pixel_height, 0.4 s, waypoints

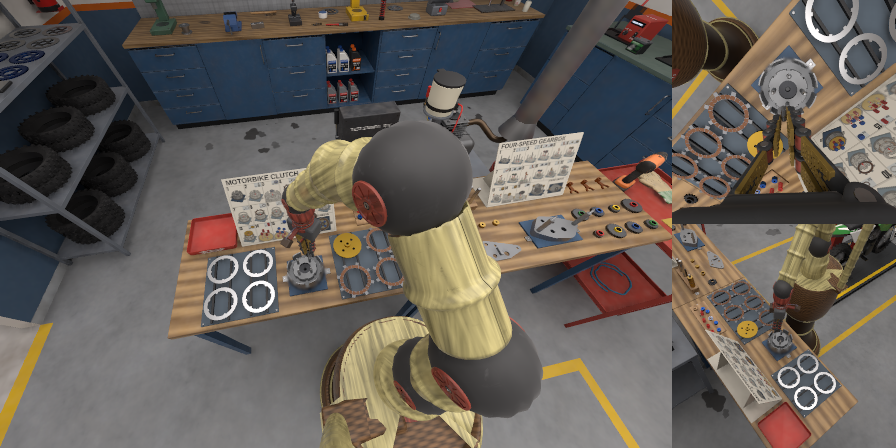R -92 753 404, 1 100 1, -87 0 49, 8. Base. Camera 926, 0 83 56, 100 0 0

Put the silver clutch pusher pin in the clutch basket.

R301258130499503502492 B500500500
